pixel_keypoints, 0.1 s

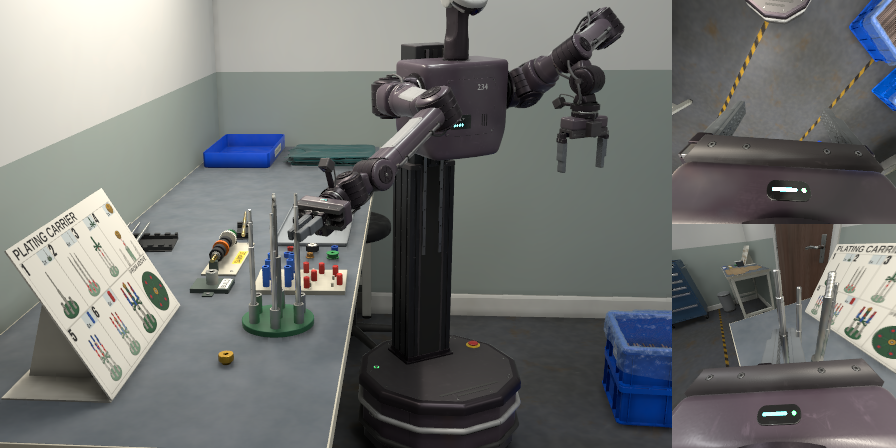R -75 19 1574, -51 44 -74, -85 -13 50, 10. L 606 -146 1993, 1 96 28, 91 -13 40, 110. Base. Camera 659, -1 -96 -28

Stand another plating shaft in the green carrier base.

R492478501465519503458517500 L746339500762407500721415500 B500500500
